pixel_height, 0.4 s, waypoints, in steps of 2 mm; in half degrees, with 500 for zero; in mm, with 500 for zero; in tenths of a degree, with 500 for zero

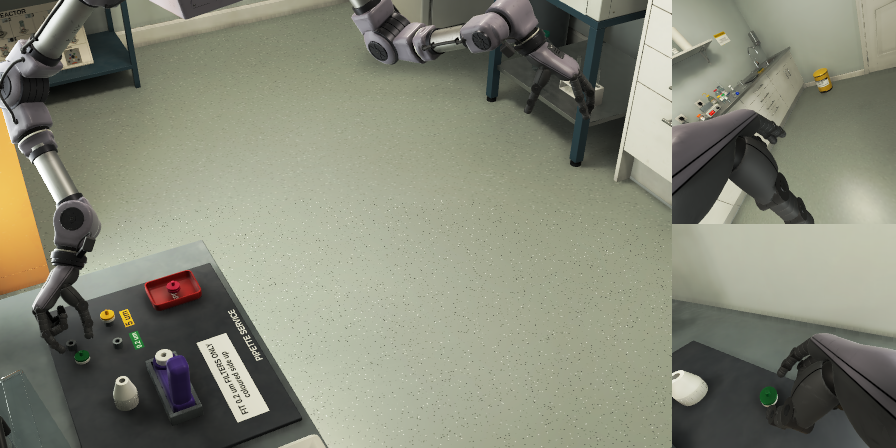R -513 1158 1211, 41 79 -45, -81 8 -58, 25, tips 15 19 124, 23 74 125, 5 43 74, -11 40 66, -27 38 59. L 434 929 1626, 6 99 -12, -94 9 32, 96, tips 15 12 123, 26 -105 124, 5 -106 125, -16 -106 122, -40 -102 103. Base. Camera 1990, -1 60 80, 100 2 0

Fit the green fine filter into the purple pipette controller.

R080353404501500499499t500500500i500500500m500500500r500500500l500500500 L557109530 B500500500
